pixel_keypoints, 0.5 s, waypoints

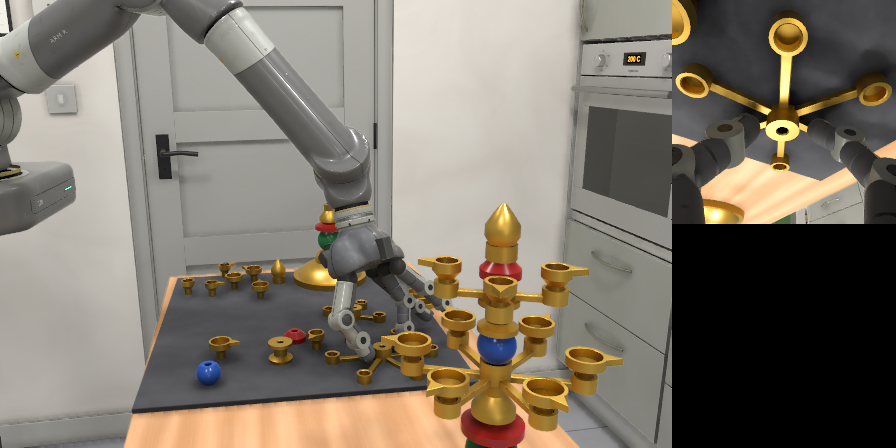R 69 176 935, 22 98 -3, 80 -16 58, 39, tips 0 -32 176, 30 124 157, 0 30 178, -30 125 157. Base. Camera 438, -2 -97 -25

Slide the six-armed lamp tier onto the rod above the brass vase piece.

R527556501531679504556666498t500505500i500500500m500495500
